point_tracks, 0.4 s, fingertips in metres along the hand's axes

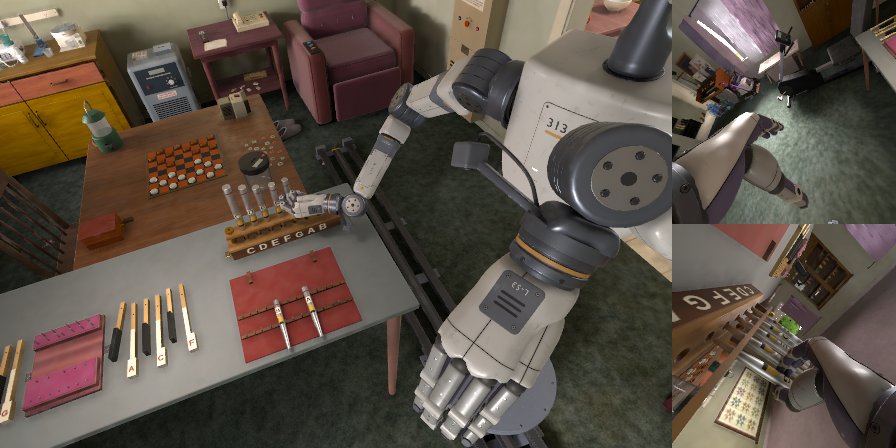R -147 -88 1238, -64 -51 57, -76 53 -38, 14, tips 15 32 124, 23 60 125, 6 61 125, -10 42 56, -22 42 51. L 129 141 397, 10 67 74, 74 -54 40, 96, tips 15 12 123, 21 -106 124, 4 -106 125, -13 -107 122, -28 -104 102. Base. Camera 1816, -10 -67 -74
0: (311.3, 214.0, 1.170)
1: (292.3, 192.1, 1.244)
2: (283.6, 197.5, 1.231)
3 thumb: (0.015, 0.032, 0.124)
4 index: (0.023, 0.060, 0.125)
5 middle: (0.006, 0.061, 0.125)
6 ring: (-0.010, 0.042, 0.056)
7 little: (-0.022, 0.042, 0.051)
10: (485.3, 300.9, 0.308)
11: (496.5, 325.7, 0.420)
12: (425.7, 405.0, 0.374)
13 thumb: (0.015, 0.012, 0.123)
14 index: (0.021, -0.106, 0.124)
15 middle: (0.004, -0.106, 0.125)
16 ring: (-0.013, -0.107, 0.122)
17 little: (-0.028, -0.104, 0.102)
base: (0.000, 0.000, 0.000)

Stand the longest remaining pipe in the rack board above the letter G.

0: (311.9, 217.1, 1.180)
1: (291.3, 196.4, 1.252)
2: (286.2, 199.6, 1.244)
3 thumb: (0.017, 0.049, 0.118)
4 index: (0.022, 0.051, 0.122)
5 middle: (0.006, 0.053, 0.122)
7 little: (-0.021, 0.042, 0.051)
10: (485.6, 300.9, 0.308)
11: (496.7, 325.8, 0.420)
12: (425.8, 405.0, 0.374)
